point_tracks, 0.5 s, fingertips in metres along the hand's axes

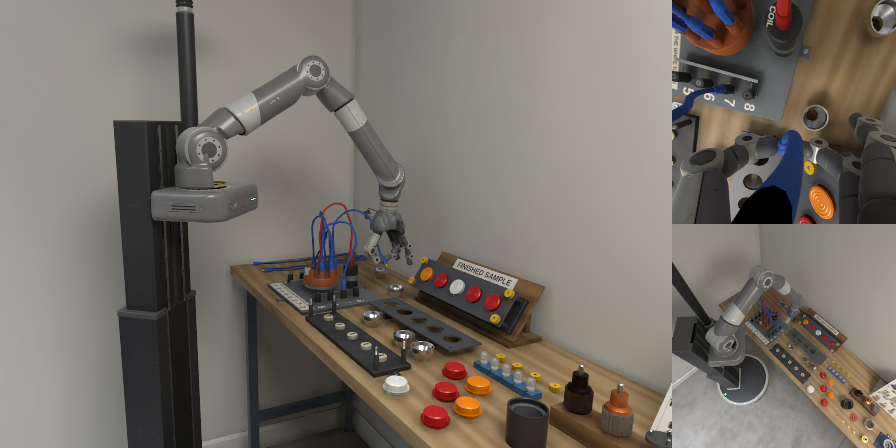R 154 122 1708, -7 96 26, 79 -11 61, 8, tips 0 -18 157, 30 94 177, 0 14 159, -30 94 177. Base. Camera 558, 1 -98 -18
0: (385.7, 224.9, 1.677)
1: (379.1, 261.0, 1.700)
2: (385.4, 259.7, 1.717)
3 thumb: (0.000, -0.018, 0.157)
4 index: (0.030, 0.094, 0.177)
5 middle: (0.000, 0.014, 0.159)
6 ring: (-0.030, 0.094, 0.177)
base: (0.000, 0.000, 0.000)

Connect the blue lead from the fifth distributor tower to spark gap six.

0: (371.2, 235.1, 1.582)
1: (362.1, 262.8, 1.659)
2: (368.2, 262.4, 1.663)
3 thumb: (0.000, 0.000, 0.145)
5 middle: (0.000, -0.014, 0.140)
6 ring: (-0.030, 0.094, 0.176)
